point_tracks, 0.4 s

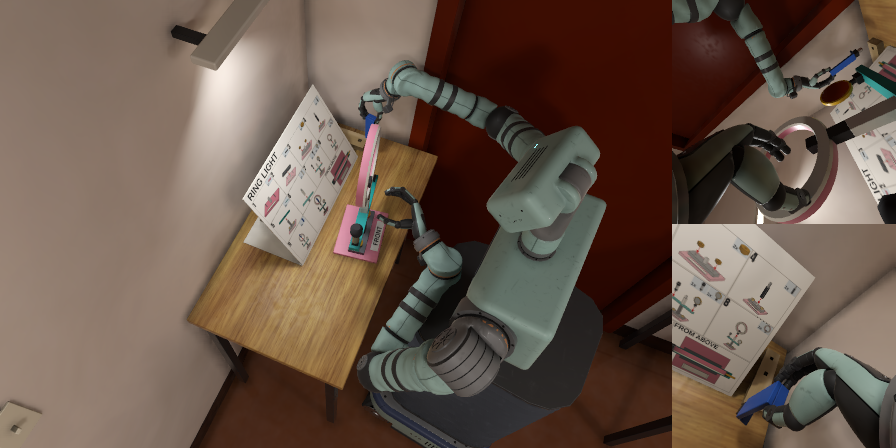R 104 -315 1546, 2 61 80, -78 -49 39, 27, tips 12 18 104, 20 58 105, 5 58 105. L 120 -45 1259, -94 -30 16, -32 95 -6, 48, tips 13 -9 104, 20 -69 106, 6 -69 105. Base. Camera 1364, 1 -49 -87
0: (371.4, 83.2, 1.451)
1: (376.5, 119.7, 1.537)
2: (363.7, 113.2, 1.555)
3: (0.012, 0.018, 0.104)
4: (0.020, 0.058, 0.105)
5: (0.005, 0.058, 0.105)
10: (433.0, 219.2, 1.240)
11: (380.3, 217.4, 1.257)
12: (389.0, 190.9, 1.261)
13: (0.013, -0.009, 0.104)
14: (0.020, -0.069, 0.106)
15: (0.006, -0.069, 0.105)
base: (0.000, 0.000, 0.000)

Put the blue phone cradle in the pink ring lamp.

0: (391.2, 88.2, 1.427)
1: (393.2, 128.0, 1.501)
2: (385.7, 123.2, 1.520)
3: (0.014, 0.034, 0.100)
4: (0.019, 0.050, 0.103)
5: (0.005, 0.050, 0.102)
10: (434.6, 222.8, 1.244)
11: (382.6, 215.5, 1.258)
12: (393.8, 192.0, 1.278)
